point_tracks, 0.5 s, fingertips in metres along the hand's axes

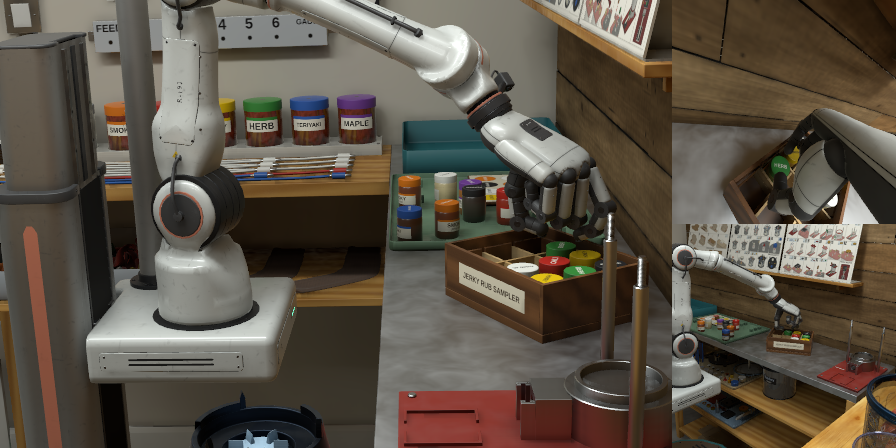R 314 23 1490, 14 94 32, 79 10 -61, 22, tips 24 37 155, 24 97 158, 9 64 90, -14 61 80, -32 59 73. Base. Camera 509, -4 -96 -26
0: (553.0, 157.2, 1.451)
1: (545.4, 237.6, 1.502)
2: (572.8, 240.7, 1.477)
3 thumb: (0.024, 0.037, 0.155)
4 index: (0.024, 0.097, 0.158)
5 middle: (0.009, 0.064, 0.090)
6 ring: (-0.014, 0.061, 0.080)
7 little: (-0.032, 0.059, 0.073)
base: (0.000, 0.000, 0.000)

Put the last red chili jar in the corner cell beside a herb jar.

0: (545.3, 125.2, 1.497)
1: (536.0, 205.2, 1.545)
2: (563.8, 205.6, 1.529)
3 thumb: (0.024, 0.038, 0.155)
4 index: (0.024, 0.097, 0.157)
5 middle: (0.009, 0.062, 0.105)
6 ring: (-0.014, 0.056, 0.091)
7 little: (-0.031, 0.057, 0.080)
